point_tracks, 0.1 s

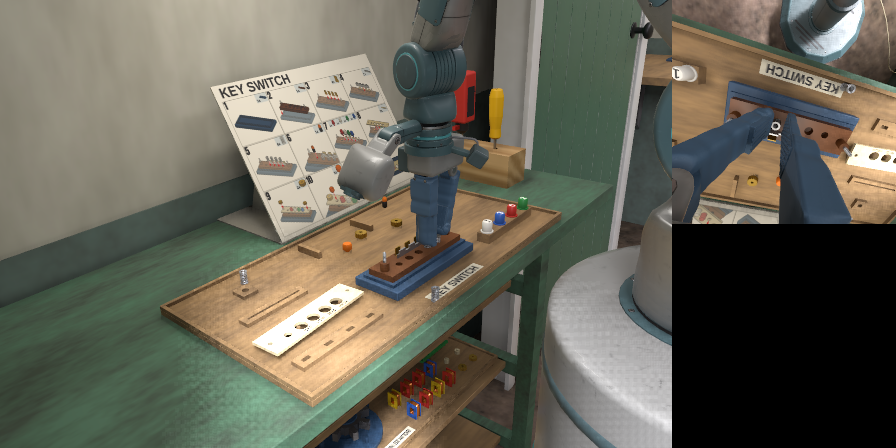R 141 17 889, 6 92 39, -69 32 -65, 15. Camera 442, -6 -91 -40
0: (427.8, 158.4, 0.842)
1: (434.2, 230.6, 0.901)
2: (420.8, 238.3, 0.878)

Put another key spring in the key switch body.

0: (427.6, 149.9, 0.823)
1: (435.7, 224.7, 0.880)
2: (418.8, 231.4, 0.861)
